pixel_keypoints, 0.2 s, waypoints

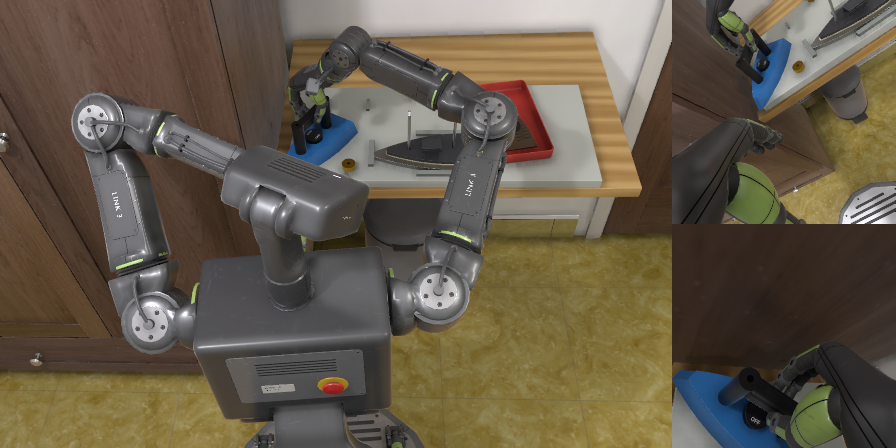R -54 -231 1444, 6 64 77, -82 -40 40, 17, tips 15 30 124, 24 62 125, 6 62 125, -10 40 59, -21 41 54. L -62 10 1227, 7 73 68, 4 68 -73, 96, tips 15 12 123, 21 -106 124, 4 -106 125, -13 -107 122, -28 -104 102. Base. Camera 1074, -7 -64 -77

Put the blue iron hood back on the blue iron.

R467262496478334498469329494t503530487i497483494m499484493r500501498l500500499 L457430500465541500465475500 B500500500
